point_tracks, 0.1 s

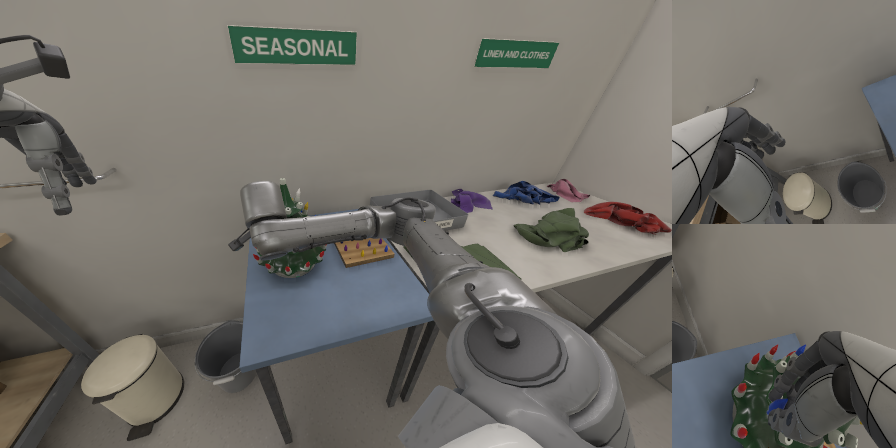R -179 66 634, 22 68 70, -68 -41 61, 4, tips 17 39 134, 26 62 135, 6 57 135, -11 45 64. L -406 -54 349, 0 84 54, 61 43 -67, 104, tips 9 10 133, 25 -112 135, 6 -113 135, -11 -113 131. Base. Head -37 33. Camera 591, 0 -84 -55
0: (251.2, 216.7, 0.550)
1: (273.8, 248.3, 0.626)
2: (269.6, 244.3, 0.641)
3: (0.017, 0.039, 0.134)
4: (0.026, 0.062, 0.135)
5: (0.006, 0.057, 0.135)
6: (-0.011, 0.045, 0.064)
10: (15.1, 101.3, 0.284)
11: (67.2, 203.6, 0.308)
12: (80.6, 176.9, 0.390)
13: (0.009, 0.010, 0.133)
14: (0.025, -0.112, 0.135)
15: (0.006, -0.113, 0.135)
16: (-0.011, -0.113, 0.131)
base: (0.000, 0.000, 0.000)
head: (-0.652, 0.575)

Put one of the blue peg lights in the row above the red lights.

0: (236.8, 209.8, 0.569)
1: (262.2, 238.9, 0.651)
2: (258.7, 235.9, 0.663)
3: (0.016, 0.045, 0.132)
4: (0.025, 0.057, 0.134)
6: (-0.011, 0.045, 0.063)
10: (15.0, 101.3, 0.284)
11: (67.3, 203.6, 0.308)
12: (80.7, 176.8, 0.390)
